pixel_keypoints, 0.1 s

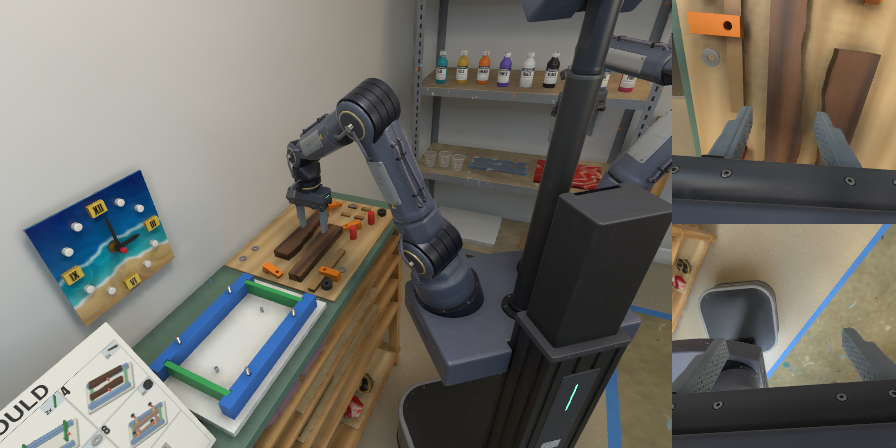R 661 -251 1097, 7 83 56, 98 -17 12, 110. L -64 4 1109, 7 83 55, -88 -21 43, 59. Base. Camera 1591, -7 -83 -56

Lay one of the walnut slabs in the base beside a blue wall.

R745301500 L472446503465497503489506504 B500500500
